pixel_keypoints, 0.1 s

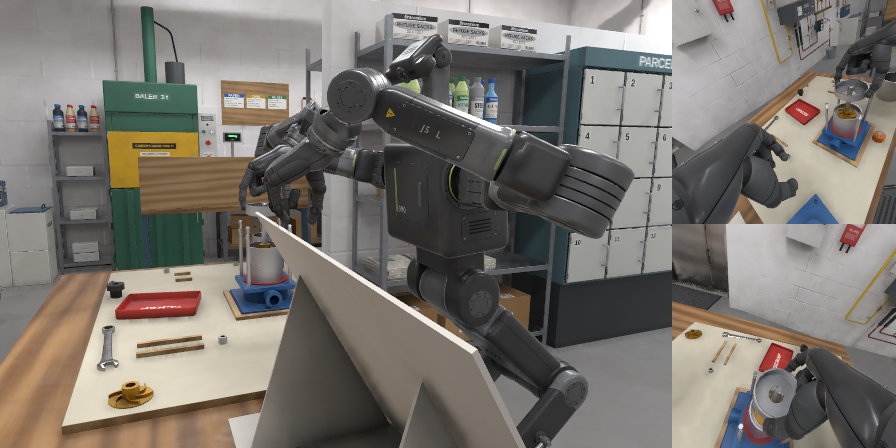R -150 -41 995, 0 98 -19, -99 -2 -12, 48, tips 16 5 125, 15 90 125, 6 45 62, -10 43 56, -22 42 51. L -61 -12 755, 5 87 49, 99 3 -15, 16, tips 15 -25 124, 16 -68 126, 6 -43 74, -10 -40 66, -22 -39 60. Base. Camera 343, 1 -99 -16

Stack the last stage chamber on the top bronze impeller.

R430413505440493504416493506t501512500i501488500m500500500r500500500l501499501 L454380500473487500448486501t500500500i500500500m500500500r500500500l500500500 B500500500
